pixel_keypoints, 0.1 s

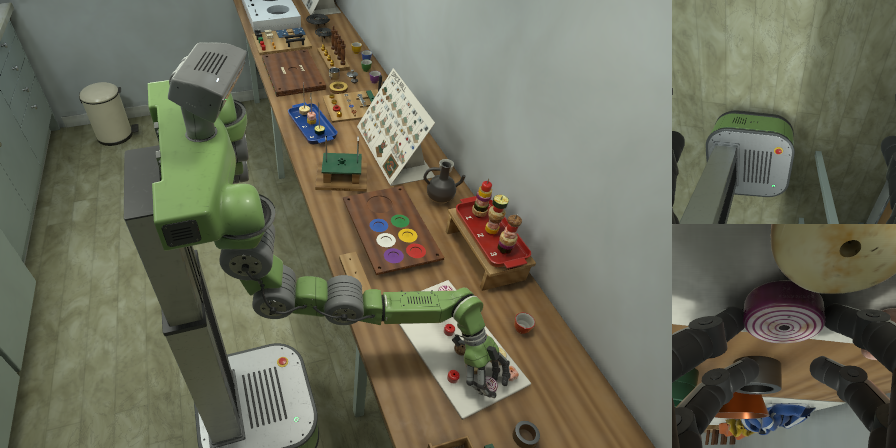R 419 431 1340, 38 88 28, 75 -47 47, 44, tips 18 -29 146, 18 30 146, -18 24 146, -18 -25 146. L -442 -373 1967, 0 70 71, 93 -26 26, 126, tips 18 74 147, 18 -74 147, -18 -74 147, -18 74 147. Base. Camera 2141, 0 -70 -71

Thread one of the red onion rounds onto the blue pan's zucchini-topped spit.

R641684500649747503660731497t500506499i500492499m500497499r500503499 L382317500 B500500500
